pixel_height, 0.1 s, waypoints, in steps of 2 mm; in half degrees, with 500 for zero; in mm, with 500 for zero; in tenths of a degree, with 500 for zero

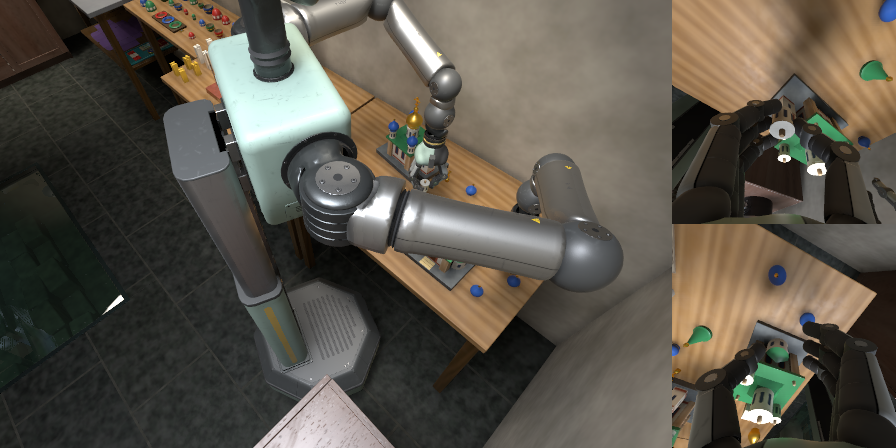R 398 893 510, 0 100 0, -30 0 -95, 44, tips 0 -31 145, 23 30 147, 0 30 147, -23 30 146. L 224 880 741, -3 99 -13, 98 0 -18, 20, tips 0 18 145, 23 -12 145, 0 -20 147, -23 -13 145. Base. Camera 1865, -4 82 56, 100 5 0

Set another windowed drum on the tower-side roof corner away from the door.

R501250486500500500501t500500500i500500500m500501500r500500500 L443198488500501500485t500496499i500499500m500509497r500499500 B499500500
